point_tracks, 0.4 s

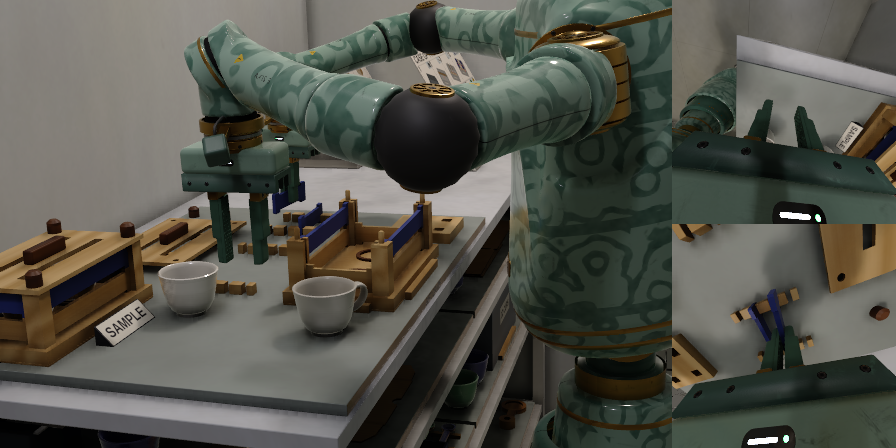R -84 -52 1836, 4 96 26, -89 -8 44, 5. L -104 31 1142, 6 96 27, -94 -3 33, 32. Base. Camera 500, -5 -96 -26
0: (284.8, 127.7, 1.805)
1: (294.5, 194.3, 1.831)
2: (282.4, 193.3, 1.842)
10: (232.7, 144.8, 1.110)
11: (220.9, 249.4, 1.151)
12: (263.4, 251.3, 1.134)
base: (0.000, 0.000, 0.000)

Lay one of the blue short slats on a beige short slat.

0: (316.3, 107.9, 1.725)
1: (322.9, 178.3, 1.748)
2: (316.6, 176.4, 1.765)
10: (232.7, 144.9, 1.110)
11: (220.9, 249.5, 1.151)
12: (263.4, 251.5, 1.134)
